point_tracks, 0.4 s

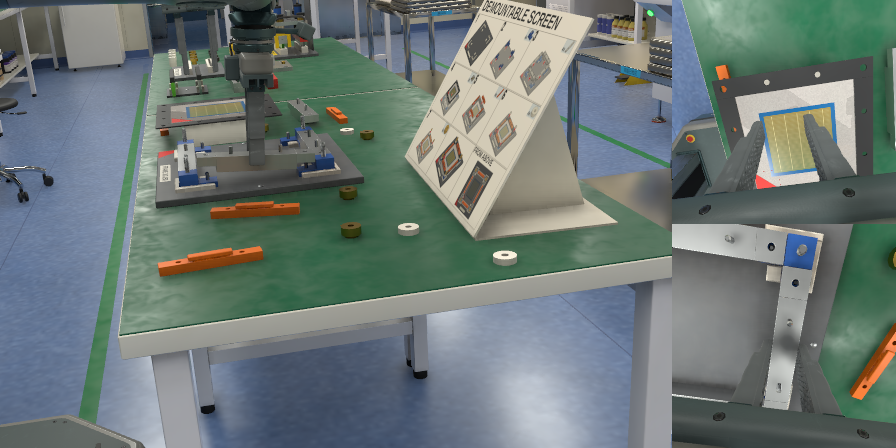R -129 -112 1350, -1 95 31, 19 31 -93, 29. L -290 -335 1791, 7 94 33, 98 -13 15, 49. Base. Camera 385, -7 -94 -33
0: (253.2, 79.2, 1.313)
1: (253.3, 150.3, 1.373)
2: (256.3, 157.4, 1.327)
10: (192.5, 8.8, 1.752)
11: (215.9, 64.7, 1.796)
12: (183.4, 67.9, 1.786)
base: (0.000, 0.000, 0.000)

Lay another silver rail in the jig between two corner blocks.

0: (251.6, 86.4, 1.316)
1: (254.8, 157.7, 1.373)
2: (257.2, 163.5, 1.336)
10: (192.6, 8.8, 1.751)
11: (215.9, 64.7, 1.796)
12: (183.4, 67.9, 1.786)
